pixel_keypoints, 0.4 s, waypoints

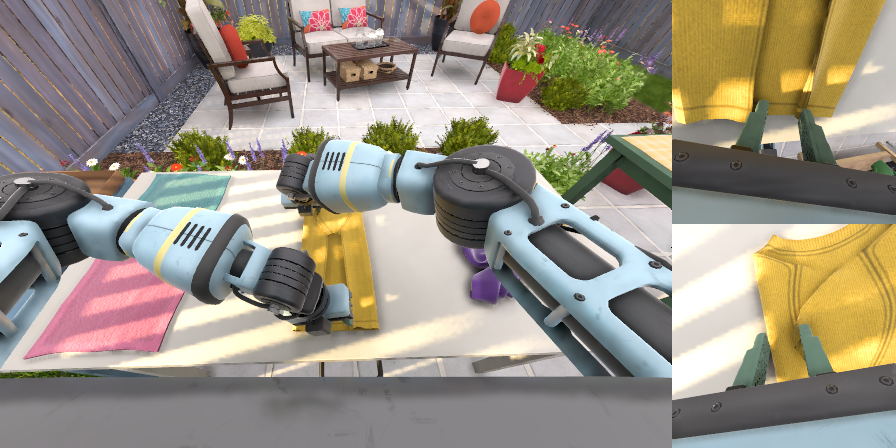R -73 -45 655, 1 23 97, 100 -3 0, 35. L 4 199 470, 35 59 73, 94 -23 -27, 35. Base. Head 0 52. Camera 1303, 0 -62 -78

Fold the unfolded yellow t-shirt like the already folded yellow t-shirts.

R470443454460468458483468466 L469597443506630462477635458 B500500500 E501500
